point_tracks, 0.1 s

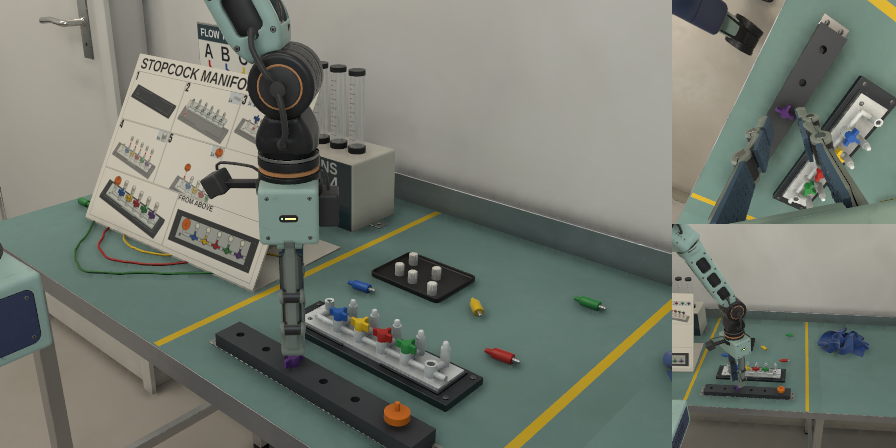R -48 116 860, 0 92 39, -3 -39 92, 32. Base. Camera 520, -1 -92 -40
0: (289.8, 228.1, 0.813)
1: (292.1, 338.1, 0.836)
2: (293.2, 314.0, 0.884)
base: (0.000, 0.000, 0.000)

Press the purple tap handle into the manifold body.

0: (289.6, 228.1, 0.813)
1: (292.1, 338.1, 0.836)
2: (292.8, 314.0, 0.884)
